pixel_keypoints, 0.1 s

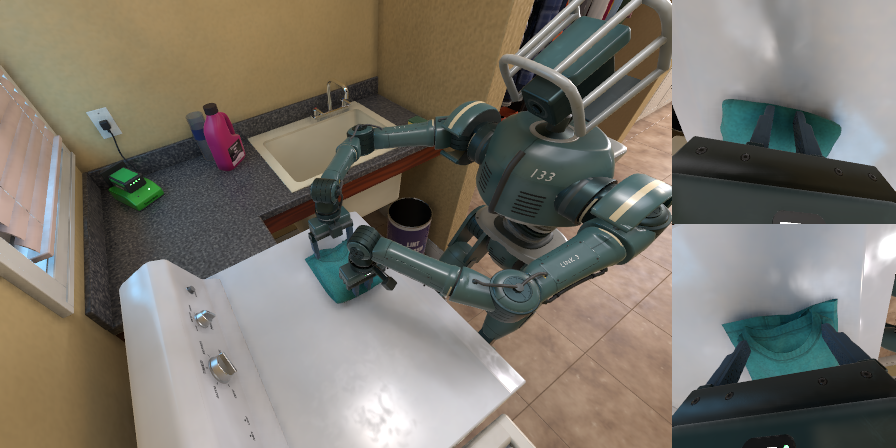R -7 67 928, 10 73 68, 87 -39 29, 100. L 70 175 845, 4 64 77, -87 40 -29, 28. Base. Camera 1686, -8 -70 -71

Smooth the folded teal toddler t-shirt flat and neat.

R491482489480541486513519484 L526560505518601505531591503 B500500500
